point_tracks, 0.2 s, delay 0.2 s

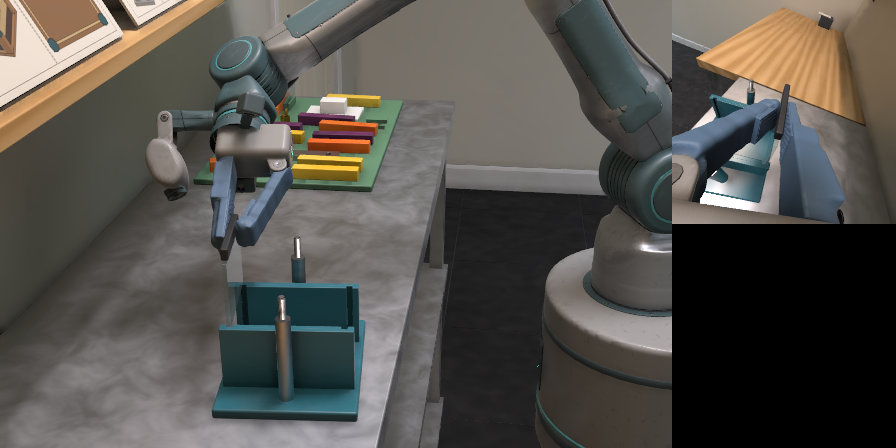R -114 14 988, -3 78 -62, -100 0 5, 7. Base. Camera 574, -2 -91 -41
0: (237.9, 153.0, 1.063)
1: (239.7, 236.6, 0.988)
2: (214.6, 236.6, 0.989)
base: (0.000, 0.000, 0.000)

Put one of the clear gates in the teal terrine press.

0: (243.7, 162.4, 1.069)
1: (239.6, 243.9, 0.991)
2: (221.0, 243.8, 0.992)
